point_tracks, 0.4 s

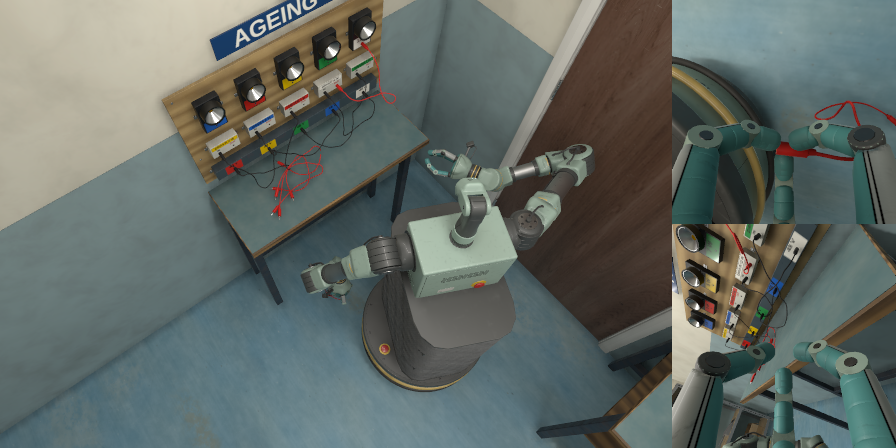R 349 -250 1714, -89 -40 23, 3 45 89, 21, tips 0 -19 147, 16 9 147, -16 9 147. L 28 334 2120, 8 65 75, -95 -18 25, 11, tips 0 14 131, 11 -6 131, -13 -7 132. Base. Camera 2298, -3 -45 -89
0: (460.8, 167.2, 1.686)
1: (430.7, 151.8, 1.695)
2: (429.0, 158.3, 1.732)
3: (0.000, -0.019, 0.147)
4: (0.016, 0.009, 0.147)
5: (-0.016, 0.009, 0.147)
10: (339.1, 281.8, 2.029)
11: (337.8, 295.7, 2.124)
12: (344.4, 297.2, 2.116)
13: (0.000, 0.014, 0.131)
14: (0.011, -0.006, 0.131)
15: (-0.013, -0.007, 0.132)
base: (0.000, 0.000, 0.000)

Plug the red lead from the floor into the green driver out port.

0: (463.4, 160.4, 1.648)
1: (432.6, 144.8, 1.657)
2: (430.8, 151.6, 1.694)
3: (0.000, -0.018, 0.146)
4: (0.016, 0.010, 0.146)
5: (-0.016, 0.009, 0.146)
10: (338.8, 278.4, 1.991)
11: (338.6, 292.9, 2.084)
12: (342.9, 293.9, 2.079)
13: (0.000, 0.012, 0.131)
14: (0.005, -0.007, 0.128)
15: (-0.004, -0.004, 0.126)
